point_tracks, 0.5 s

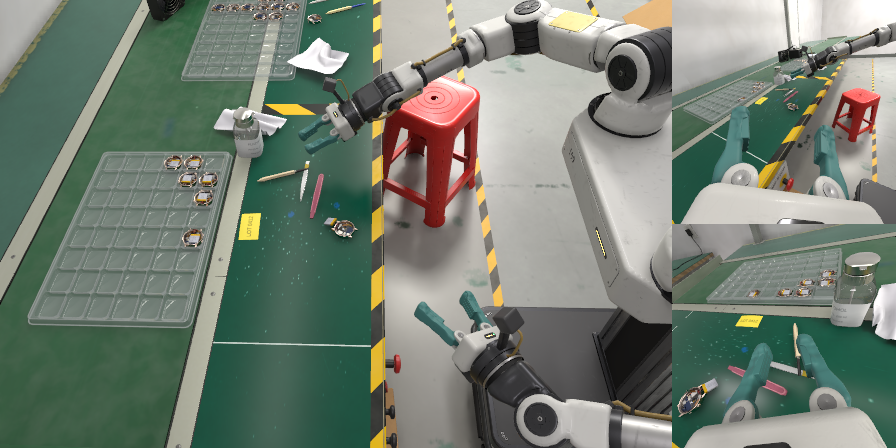R -57 -176 1145, -86 51 11, -35 -72 59, 28. L 155 116 757, -49 -61 63, 83 -11 54, 72. Camera 1608, -4 -64 -77
0: (356.6, 109.9, 1.132)
1: (311.6, 147.0, 1.131)
2: (304.3, 132.7, 1.159)
10: (503.6, 372.8, 0.682)
11: (468.3, 299.7, 0.782)
12: (420.8, 312.1, 0.732)

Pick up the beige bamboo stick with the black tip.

0: (321.4, 134.5, 1.148)
1: (277.8, 171.8, 1.156)
2: (272.6, 157.1, 1.186)
10: (503.5, 373.3, 0.682)
11: (468.3, 300.1, 0.782)
12: (420.8, 312.5, 0.732)
